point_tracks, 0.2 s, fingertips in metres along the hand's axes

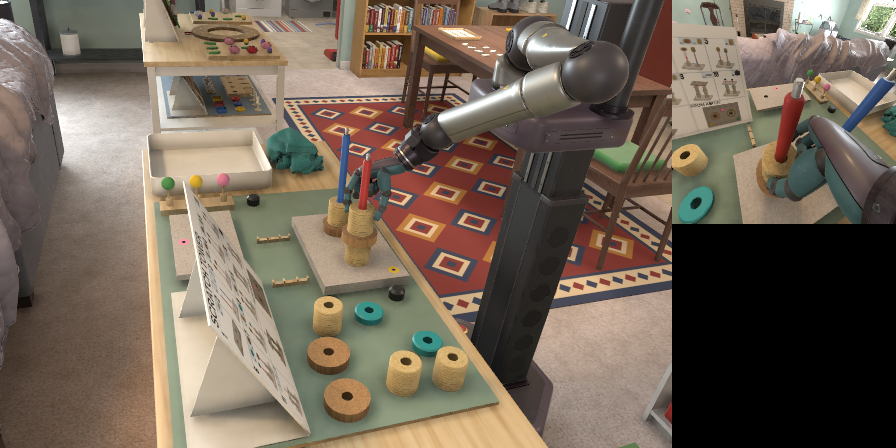R 58 -30 1236, -26 96 8, -91 -27 32, 36, tips 15 11 124, 15 80 125, 6 45 62, -10 42 56, -22 42 51. Base. Camera 773, 8 -86 -51
0: (375.6, 156.3, 1.227)
1: (373.0, 212.8, 1.227)
2: (349.5, 206.1, 1.245)
3 thumb: (0.015, 0.011, 0.124)
4 index: (0.015, 0.080, 0.125)
5 middle: (0.006, 0.045, 0.062)
6 ring: (-0.010, 0.042, 0.056)
7 little: (-0.022, 0.042, 0.051)
base: (0.000, 0.000, 0.000)

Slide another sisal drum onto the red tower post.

0: (375.7, 153.0, 1.222)
1: (374.4, 210.1, 1.222)
2: (348.2, 202.7, 1.242)
3 thumb: (0.015, 0.005, 0.124)
4 index: (0.015, 0.086, 0.125)
5 middle: (0.006, 0.044, 0.064)
6 ring: (-0.010, 0.042, 0.057)
7 little: (-0.021, 0.042, 0.051)
